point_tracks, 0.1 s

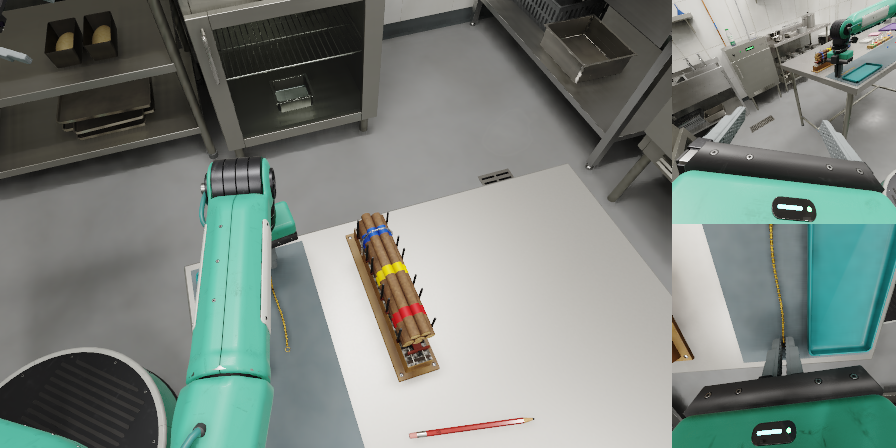R -116 64 728, 2 54 84, -93 33 -19, 7. L -535 -350 767, 96 27 9, -26 96 -12, 110. Camera 1518, -3 -54 -84
0: (253.0, 222.3, 0.627)
1: (273.7, 258.3, 0.730)
2: (258.4, 263.8, 0.725)
10: (-37.8, 3.9, 0.755)
11: (19.9, 59.0, 0.759)
12: (45.2, -7.3, 0.775)

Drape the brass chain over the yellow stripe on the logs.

0: (252.9, 222.6, 0.627)
1: (271.6, 259.2, 0.729)
2: (260.2, 263.3, 0.726)
10: (-37.9, 3.9, 0.755)
11: (19.9, 58.9, 0.759)
12: (45.0, -7.4, 0.774)
